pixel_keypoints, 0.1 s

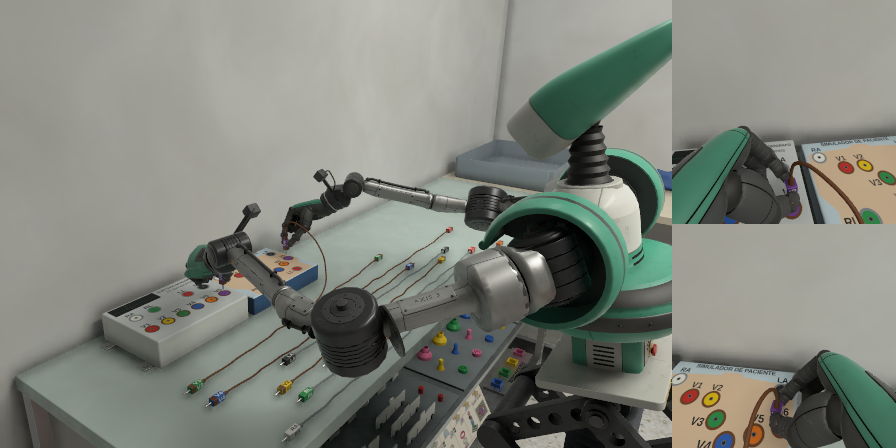R -123 42 1424, -44 89 -10, -70 -27 66, 1, tips 15 36 124, 16 59 125, 6 45 63, -10 42 56, -22 42 51. L -250 110 1196, 15 54 83, 90 28 -34, 3, tips 15 -33 124, 16 -57 126, 7 -45 63, -10 -43 57, -22 -41 51. Base. Camera 1419, 2 -94 -34

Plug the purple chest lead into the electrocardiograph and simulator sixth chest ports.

R472461500453525502450522499t501512497i502489496m500499500r500500500l500500500 L365532500388576501381573499t502494498i501506498m500500502r500501502l501501502 B500500500
